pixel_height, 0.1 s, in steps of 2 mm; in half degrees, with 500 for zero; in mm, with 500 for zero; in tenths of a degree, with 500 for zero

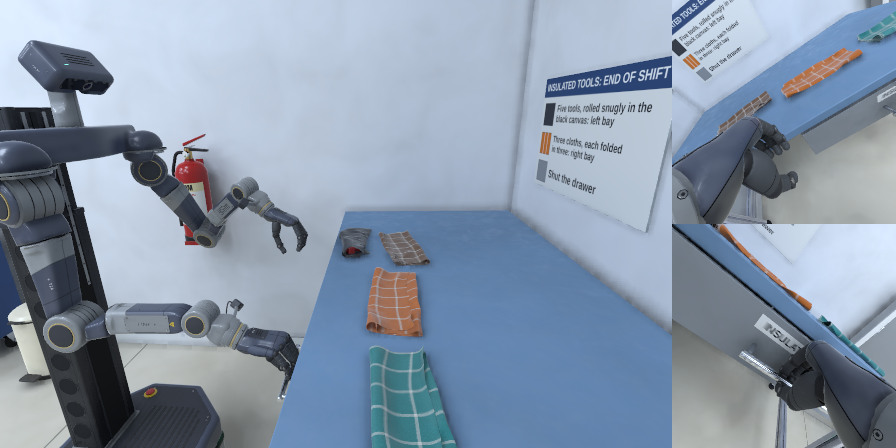R -128 568 691, 42 91 -5, 90 -42 -10, 0, tips 16 43 123, 21 55 124, 4 55 124, -12 59 121, -27 60 110. L -157 401 1043, 15 98 -16, -98 17 12, 34, tips 14 -23 124, 21 -71 125, 4 -72 125, -13 -72 122, -27 -74 109. Base. Camera 1282, -1 30 95, 100 4 0

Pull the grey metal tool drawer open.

R283368358500500500501t502517493i499490496m500496498r500499499l501498500 L290247441t500500500i500500500m500501500r500500500l500500500 B500500500
